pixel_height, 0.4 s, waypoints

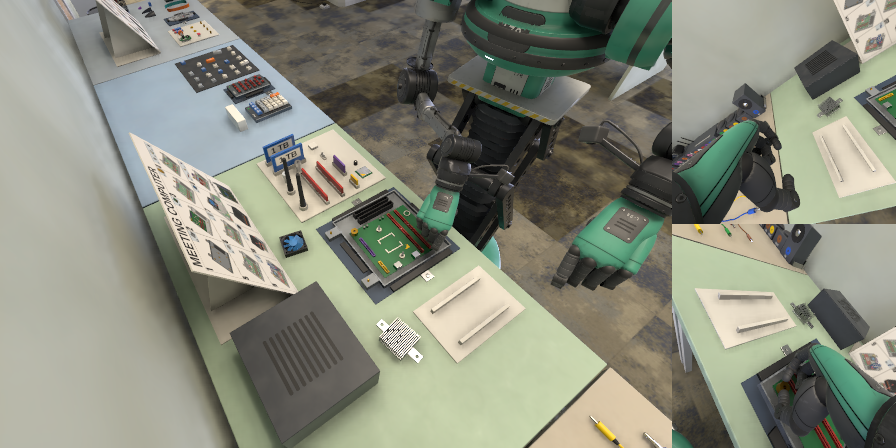R 208 685 473, 1 100 0, -46 1 -89, 5, tips 14 33 107, 18 60 109, 7 45 62, -10 43 56, -22 41 51. L 337 489 273, -1 100 0, 74 1 67, 24, tips 17 -20 107, 16 -74 108, 6 -44 74, -10 -40 66, -21 -39 59. Base. Camera 703, -4 79 61, 100 5 0

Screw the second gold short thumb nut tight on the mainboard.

R436240018500499500506t500495500i500506500m500500501r500500501l501499501 L565270215500500500501t500500500i500500500m500500500r500500500l500500500 B500500500
